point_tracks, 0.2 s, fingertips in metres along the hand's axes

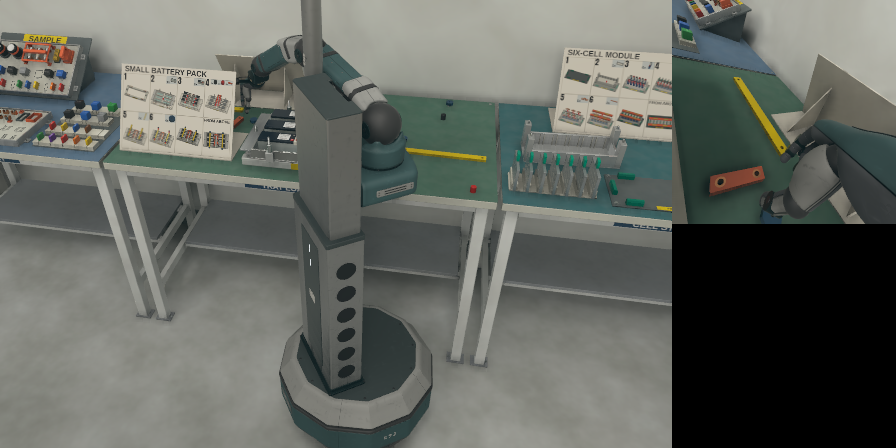R -345 -446 2229, -18 81 56, -34 -58 74, 29, tips 15 16 124, 15 78 126, 6 43 74. Base. Camera 1947, -1 -78 -63
0: (247.0, 75.4, 2.162)
1: (245.6, 108.4, 2.211)
2: (242.6, 102.7, 2.247)
3 thumb: (0.015, 0.016, 0.124)
4 index: (0.015, 0.078, 0.126)
5 middle: (0.006, 0.043, 0.074)
base: (0.000, 0.000, 0.000)

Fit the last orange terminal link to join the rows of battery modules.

0: (242.4, 78.8, 2.165)
1: (241.3, 111.6, 2.214)
2: (238.1, 105.8, 2.250)
3 thumb: (0.016, 0.016, 0.124)
5 middle: (0.006, 0.043, 0.073)
